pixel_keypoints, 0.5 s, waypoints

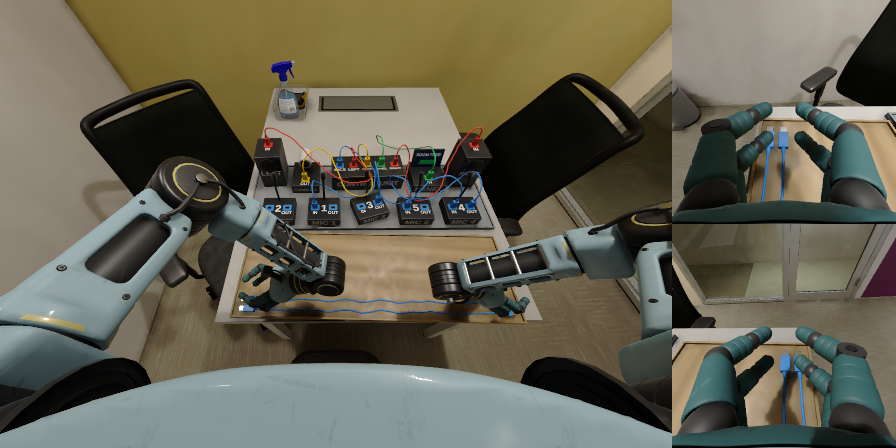R 436 172 582, 91 22 35, 0 84 -54, 24, tips 19 -20 131, 19 20 131, -19 20 131, -19 -20 131. L -213 162 590, -91 23 36, 1 -84 54, 23, tips 19 19 131, 19 -20 131, -19 -20 131, -19 20 131. Base. Head 0 57. Camera 688, 0 -54 -84

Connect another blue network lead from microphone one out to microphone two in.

R635599543664597537670618545i500500500m500500500r500500500 L455591546419588544416613546t500501500i500500501m500500500r500500500 B500500500
